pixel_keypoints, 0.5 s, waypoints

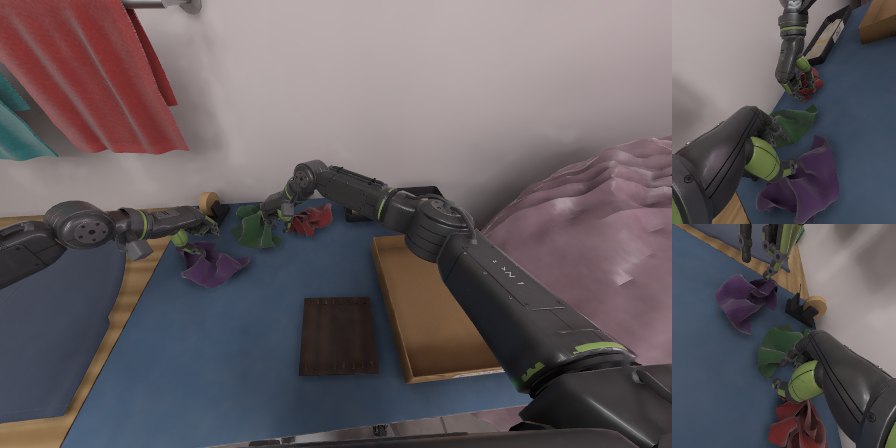R -168 11 665, -4 70 72, -96 -22 16, 11, tips 15 29 124, 15 65 126, 6 43 75, -10 40 66, -21 39 59. L -321 44 557, 9 58 81, -52 72 -46, 20, tips 15 -23 124, 15 -71 126, 6 -44 74, -10 -40 66, -22 -39 60. Base. Head -3 46. Camera 1343, 0 -69 -72

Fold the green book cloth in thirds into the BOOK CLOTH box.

R436480575449522566437521564t500499500i500500500m500501500r500500501l500500500 L339480500364536497378515503t500500500i499500500m500500500r500501500l500500500 B500500500
